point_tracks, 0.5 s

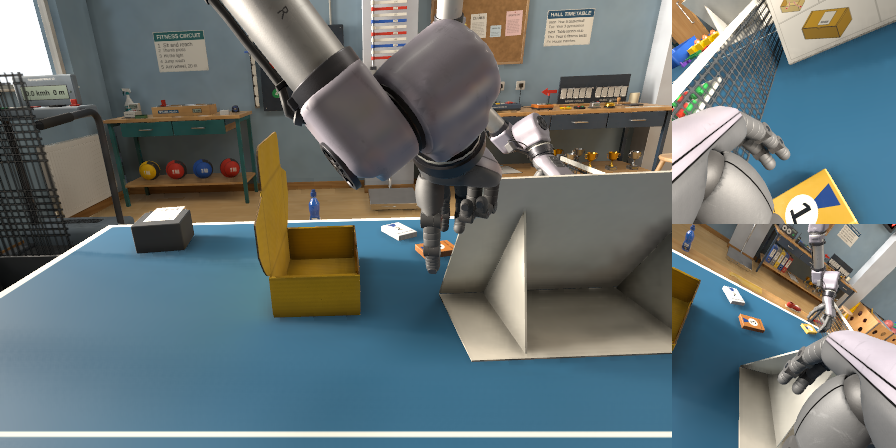R 128 19 477, 10 88 46, 44 -45 77, 78, tips 15 0 124, 25 93 126, 5 94 125, -11 40 66, -27 38 59. L 560 -44 1061, -5 96 29, -43 -28 86, 79, tips 14 0 124, 25 -94 125, 5 -94 125, -11 -40 67, -27 -38 59. Base. Camera 401, -4 -94 -35
0: (444.3, 141.2, 0.422)
1: (431.4, 260.8, 0.439)
2: (450.9, 220.8, 0.515)
3: (0.015, 0.000, 0.124)
4: (0.025, 0.093, 0.126)
5: (0.005, 0.094, 0.125)
6: (-0.011, 0.040, 0.066)
7: (-0.027, 0.038, 0.059)
10: (554.8, 161.3, 1.026)
11: (529.7, 202.1, 1.103)
12: (562.5, 211.2, 1.019)
13: (0.014, 0.000, 0.124)
14: (0.025, -0.094, 0.125)
15: (0.005, -0.094, 0.125)
16: (-0.011, -0.040, 0.067)
17: (-0.027, -0.038, 0.059)
base: (0.000, 0.000, 0.000)

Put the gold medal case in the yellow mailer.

0: (444.6, 141.4, 0.423)
1: (431.7, 260.6, 0.440)
2: (451.1, 220.7, 0.516)
5: (0.005, 0.093, 0.125)
7: (-0.027, 0.038, 0.060)
10: (554.1, 162.0, 1.028)
11: (529.1, 202.6, 1.105)
12: (561.8, 211.8, 1.020)
13: (0.015, 0.000, 0.124)
16: (-0.011, -0.039, 0.067)
